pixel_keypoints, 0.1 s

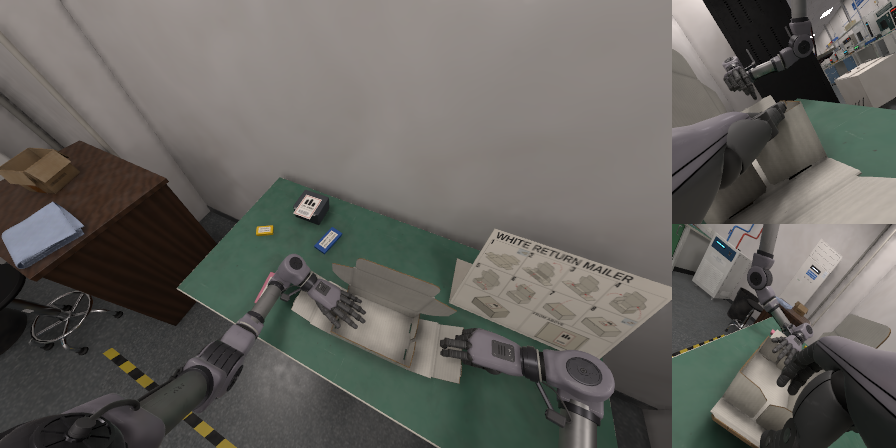R 306 335 570, -30 45 84, -88 -47 -6, 49, tips 15 15 124, 23 79 125, 5 79 125, -11 40 66, -27 38 59. L -1 310 751, 34 79 51, -79 -5 61, 29, tips 57 -103 74, 30 -141 100, 5 -154 102, -20 -144 98, -45 -123 84. Base. Camera 1649, 0 -58 -81

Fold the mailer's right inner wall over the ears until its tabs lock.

R692722496650720501628701485t500495500i500504500m500506500r500500499l500500500 L485606509491636511506644505t503501501i500499497m500501500r500500501l501504504
